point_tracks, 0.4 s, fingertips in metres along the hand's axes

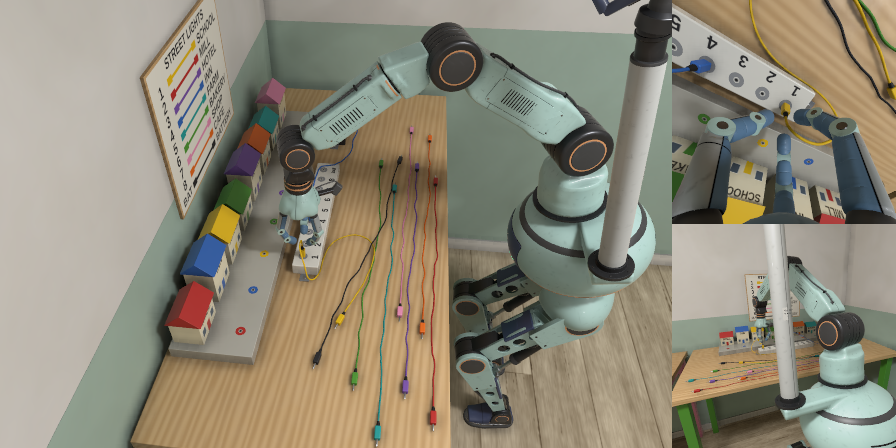R -79 28 1325, 1 72 69, -13 69 -72, 27, tips 0 -22 147, 19 10 147, -19 11 147. Base. Camera 1790, -2 -72 -69
0: (298.2, 196.3, 1.242)
1: (302.9, 228.0, 1.342)
2: (299.4, 242.3, 1.308)
3 thumb: (0.000, -0.022, 0.147)
4 index: (0.019, 0.010, 0.147)
5 middle: (-0.019, 0.011, 0.147)
base: (0.000, 0.000, 0.000)

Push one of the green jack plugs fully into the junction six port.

0: (316.4, 168.0, 1.247)
1: (320.9, 194.9, 1.356)
2: (318.0, 210.4, 1.328)
